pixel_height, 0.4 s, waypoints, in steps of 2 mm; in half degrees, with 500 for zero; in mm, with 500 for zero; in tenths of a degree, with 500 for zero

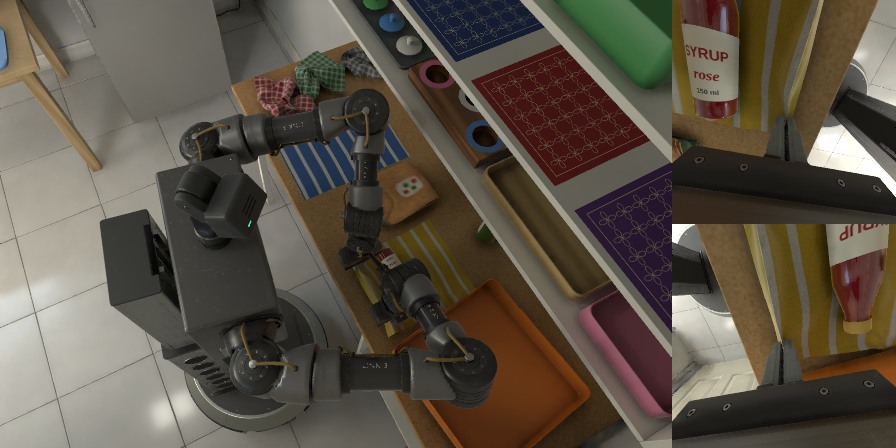R 169 1294 357, -1 100 0, 88 1 48, 2. L 91 1295 504, 0 100 0, -88 0 -47, 2. Base. Camera 2175, 2 90 44, 100 -2 0

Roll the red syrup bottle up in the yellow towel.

R393311454500500500503 L362258454500500500503 B500500500
